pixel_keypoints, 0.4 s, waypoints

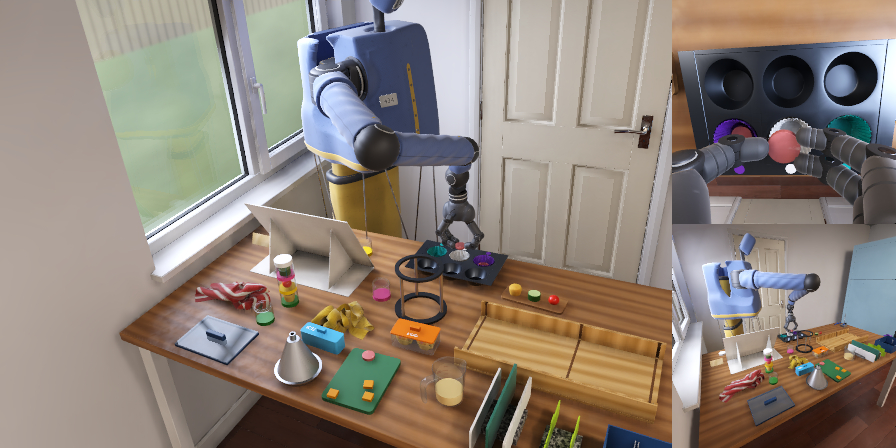R 427 77 1981, 13 89 44, -79 -17 58, 27, tips 0 -27 159, 15 22 160, -15 22 160. Base. Camera 1132, -10 -87 -47

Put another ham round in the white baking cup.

R622497514627544517617540514t500502499i500499499m500498499 B500500500
